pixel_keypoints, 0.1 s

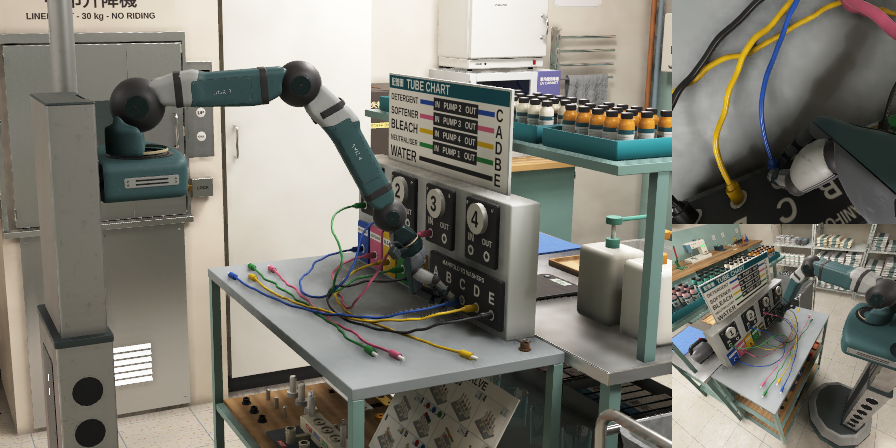R 256 170 2194, 83 53 -21, -23 65 72, 1, tips 17 36 124, 16 58 126, 7 45 62. Camera 707, 0 -98 -22

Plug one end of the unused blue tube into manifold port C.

R570567501616606502614612499t502529487i506471485m500500500
